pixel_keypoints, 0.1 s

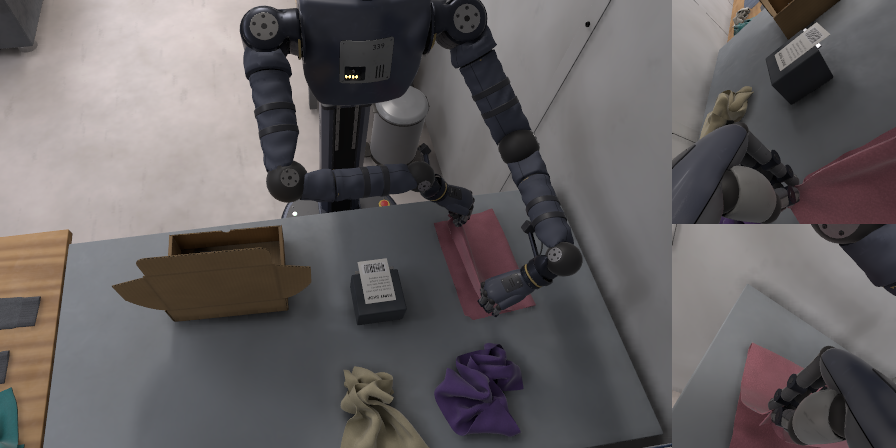R 320 -31 1307, 10 49 87, 99 -2 -10, 0, tips 14 43 124, 22 51 126, 5 50 127, -12 47 122, -28 49 109. L 370 182 1186, -4 50 86, 96 -22 17, 0, tips 16 -39 125, 21 -51 126, 3 -46 125, -13 -47 122, -28 -49 109. Base. Camera 1196, 3 -49 -87

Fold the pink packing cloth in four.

R618451507606487506613487507t505532483i497479490m500489493l500500500 L659586510645613509638616508t504465482i498521490m501509495r500500500l500500500 B500500500
